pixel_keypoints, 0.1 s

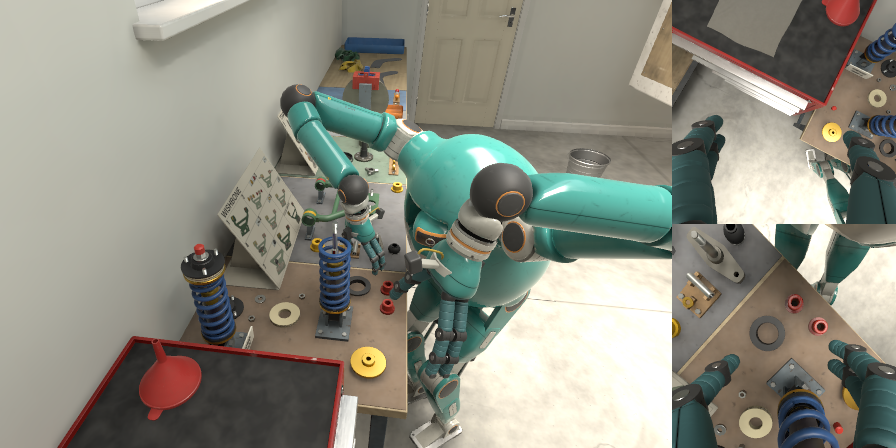R 75 92 1139, 14 74 66, 63 44 -63, 98, tips 0 -58 145, 12 57 147, -12 57 146. L 120 152 618, -35 82 46, -28 -56 78, 126, tips 0 75 145, 12 -74 147, -12 -74 147. Base. Camera 895, 0 -81 -58

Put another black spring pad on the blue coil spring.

R524502548508536538538569538t500500500i500500500m500501500 L618557501 B500500500
